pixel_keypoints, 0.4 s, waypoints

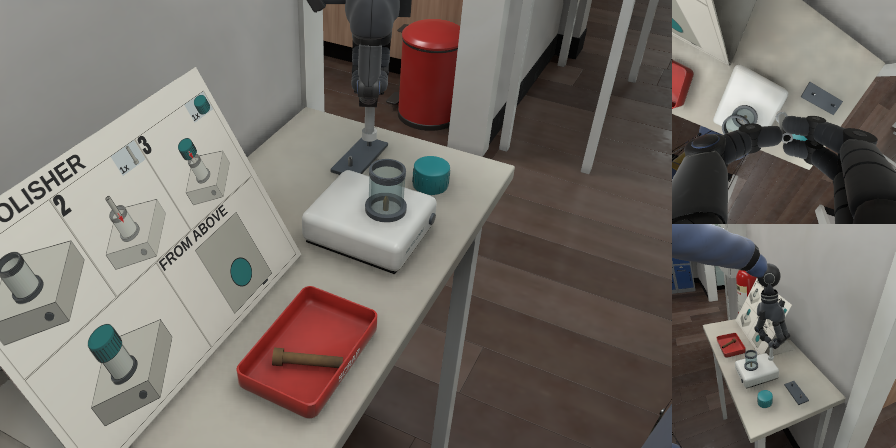R 47 -184 1038, 0 73 68, 7 -68 73, 0, tips 0 -13 159, 15 7 159, -15 10 161. Camera 1566, 0 -78 -63

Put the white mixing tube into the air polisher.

R549175432545308436545295437t500502499i500500500m500496498
